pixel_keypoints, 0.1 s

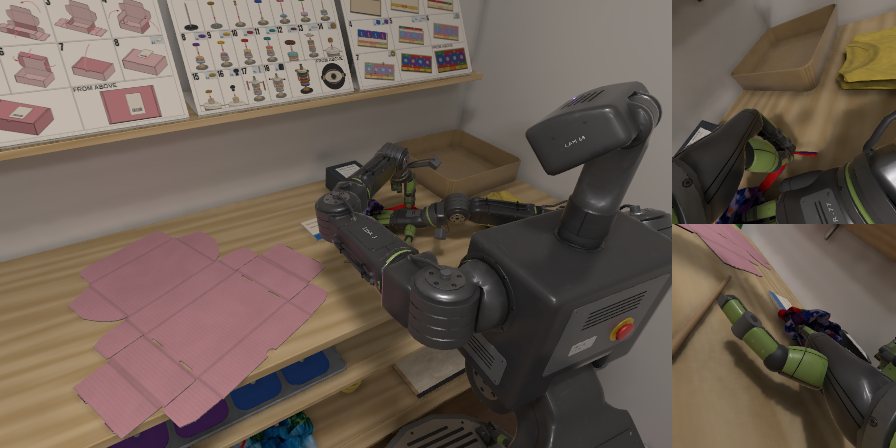R 163 54 1238, -30 68 66, -89 -44 5, 95, tips 120 35 37, 26 140 101, 4 150 106, -18 144 97, -24 37 55. L 217 -62 1250, 14 84 53, -27 54 -79, 0, tips 15 -40 125, 24 -50 126, 6 -48 126, -10 -43 56, -22 -41 51. Base. Camera 1466, 2 -82 -57

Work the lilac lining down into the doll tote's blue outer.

R570483501571539502533512501i500500500m500500499r500500500l500500500 L569412499571469499572464499t507455473i492523488m497522485r500500500l501501501
